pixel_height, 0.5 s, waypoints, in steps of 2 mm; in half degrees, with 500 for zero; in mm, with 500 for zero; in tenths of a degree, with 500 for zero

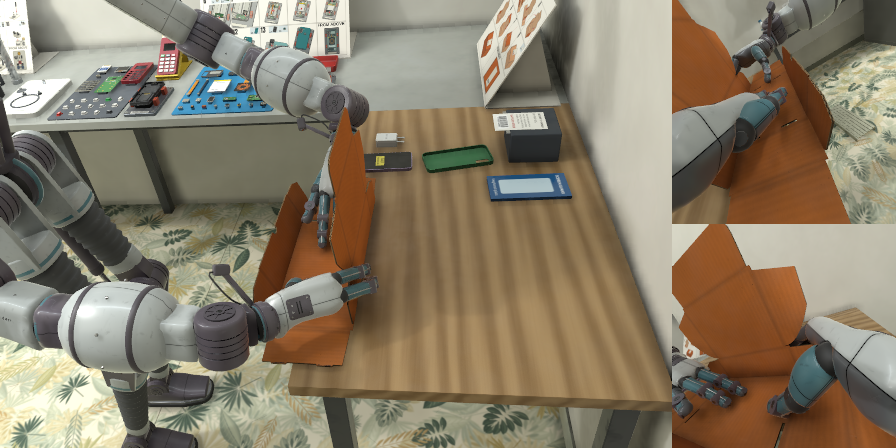R -81 744 774, 31 51 80, 94 -29 -18, 86, tips 21 5 153, 30 111 155, 6 111 154. L -91 804 1013, -6 99 -10, 7 10 99, 35, tips 72 -128 92, 37 -177 120, 7 -190 125. Base. Camera 1531, -7 62 78, 99 11 0

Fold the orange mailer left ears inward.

R341281388499500500499i500499500m501500500 L335223360505500501485t501500500i500500500m499512512 B500500500
